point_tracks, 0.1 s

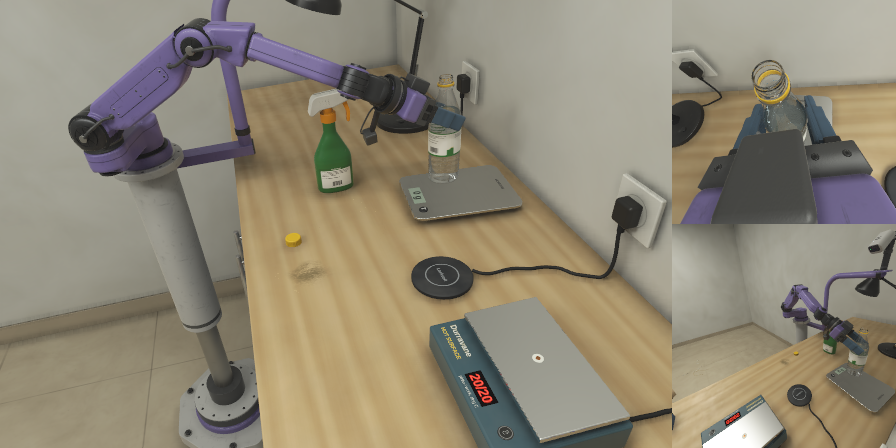R 214 -207 970, 85 16 49, 36 51 -78, 57. Camera 1493, -10 -81 -58
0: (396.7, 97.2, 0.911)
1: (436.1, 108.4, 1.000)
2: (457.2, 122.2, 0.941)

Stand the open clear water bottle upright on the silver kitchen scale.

0: (400.5, 98.5, 0.922)
1: (439.0, 109.8, 1.010)
2: (458.9, 122.2, 0.956)
